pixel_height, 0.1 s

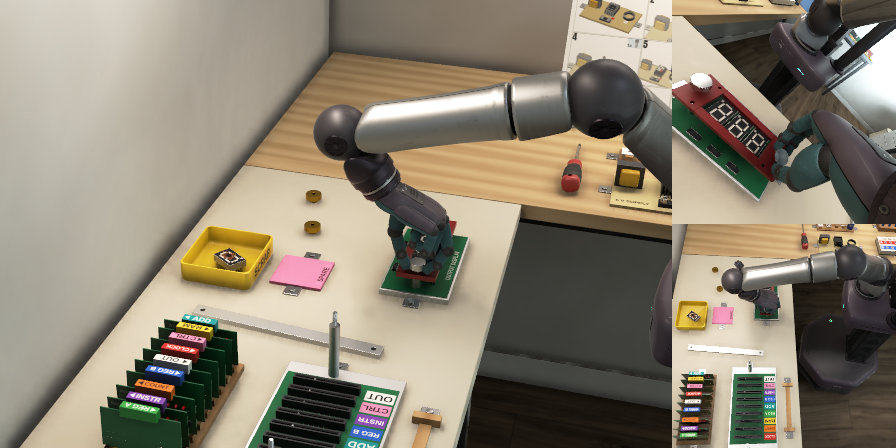R 135 844 1394, 1 100 0, 100 -1 -8, 15, tips 14 31 124, 24 61 126, 6 61 126, -10 43 56, -22 41 51. Base. Camera 898, 1 49 87, 100 -2 0

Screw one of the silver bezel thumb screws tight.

R417261053501471501487t499499500i500501500m500501500r500500500l501499501 B500500500
